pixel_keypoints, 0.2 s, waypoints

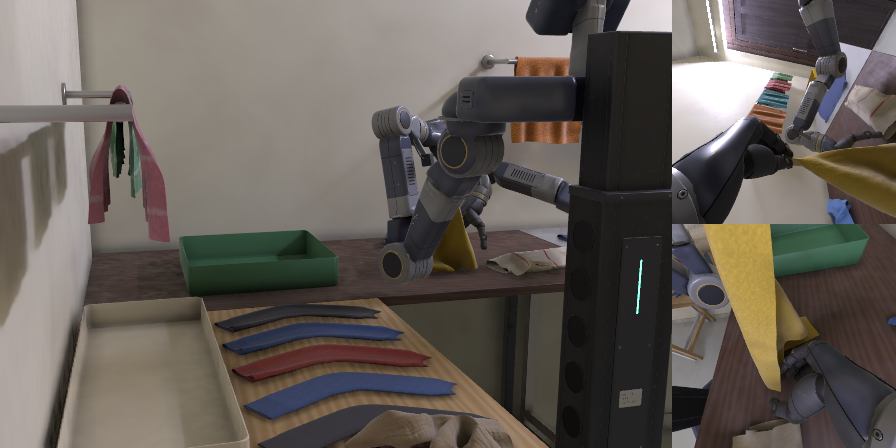R 340 61 1866, 26 84 -48, -94 34 10, 40, tips 15 19 124, 21 74 126, 4 74 126, -13 75 122, -28 77 109. L 254 -154 1785, 13 49 86, -88 45 -12, 0, tips 14 -44 125, 21 -56 127, 4 -47 126, -13 -47 121, -28 -49 109. Base. Camera 468, 0 -98 -19

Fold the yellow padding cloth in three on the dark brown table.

R619478497647531496622544497t500500500i500500500m500500500r500500500l500500500 L604357500t502478492i499515495m501505497r500500500l500500500 B500500500
